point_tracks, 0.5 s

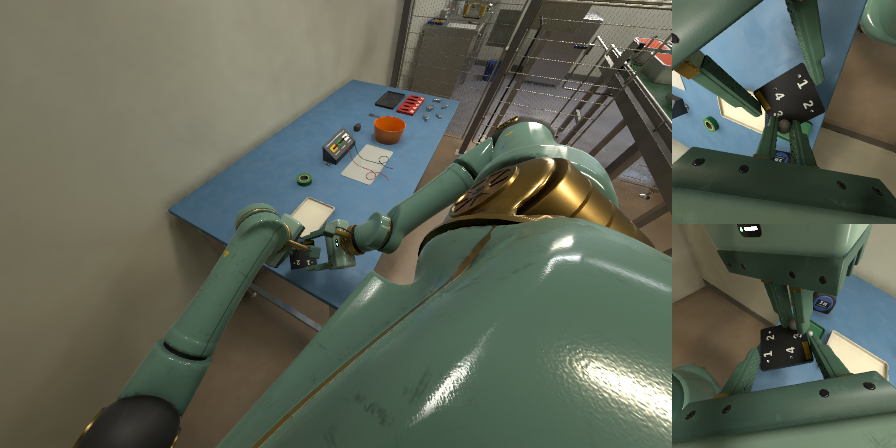R -68 75 585, -80 27 54, -15 -96 25, 70. L -115 60 587, 6 24 97, -55 82 -17, 17. Camera 607, 0 -63 -78
0: (346.7, 241.4, 0.521)
1: (311.0, 269.1, 0.574)
2: (306.8, 235.2, 0.597)
10: (276.5, 238.1, 0.471)
11: (286.8, 252.0, 0.584)
12: (295.1, 240.1, 0.590)

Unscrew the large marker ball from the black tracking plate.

0: (346.6, 241.5, 0.520)
1: (310.4, 266.9, 0.575)
2: (306.8, 236.8, 0.595)
10: (276.8, 238.1, 0.471)
11: (284.4, 252.6, 0.584)
12: (298.0, 239.7, 0.590)
